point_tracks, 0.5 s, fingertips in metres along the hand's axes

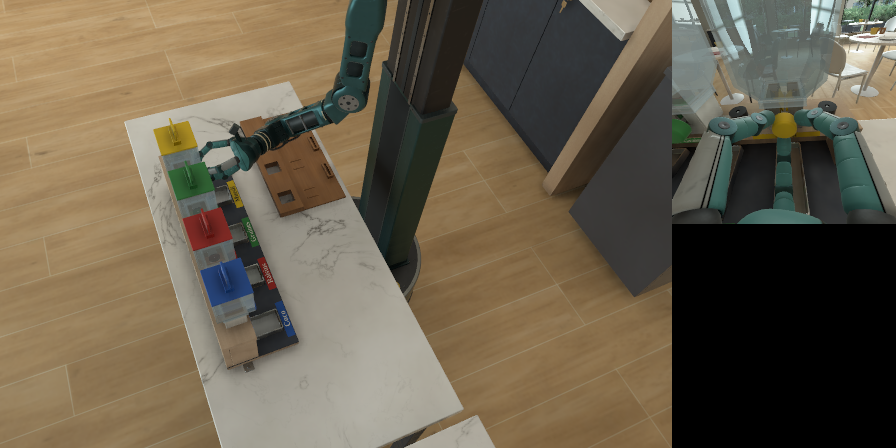R -353 -145 1492, -91 41 -9, -25 -38 89, 28, tips 0 -22 153, 20 11 152, -20 12 153. Base. Camera 1347, 6 -55 -83
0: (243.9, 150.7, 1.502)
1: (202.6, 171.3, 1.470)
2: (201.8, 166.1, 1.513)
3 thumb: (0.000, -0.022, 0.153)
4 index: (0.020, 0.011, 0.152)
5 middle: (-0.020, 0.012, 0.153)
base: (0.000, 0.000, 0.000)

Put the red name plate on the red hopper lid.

0: (243.9, 150.7, 1.502)
1: (202.6, 170.3, 1.478)
2: (202.1, 167.0, 1.505)
3 thumb: (0.000, -0.014, 0.150)
4 index: (0.012, 0.006, 0.149)
5 middle: (-0.012, 0.007, 0.149)
